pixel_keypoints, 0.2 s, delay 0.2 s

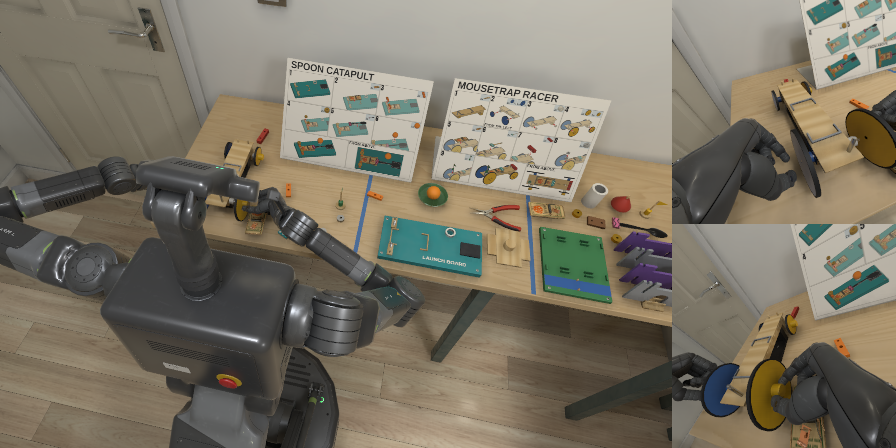R -243 -56 1191, -89 11 45, 23 -74 63, 7, tips 15 31 124, 15 61 126, 6 45 63, -10 43 56, -22 42 51. L -402 -87 1205, 44 58 69, -21 81 -55, 5, tips 15 -33 124, 15 -61 125, 6 -44 74, -10 -40 66, -21 -39 60. Base. Camera 1023, 2 -56 -83

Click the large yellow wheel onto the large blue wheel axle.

R448460500410472502413464497t501508498i501492498m500500500r500500500l500500500 L328409501356458499360445502t500500500i500500500m500500499r500500500l500500500 B500500500
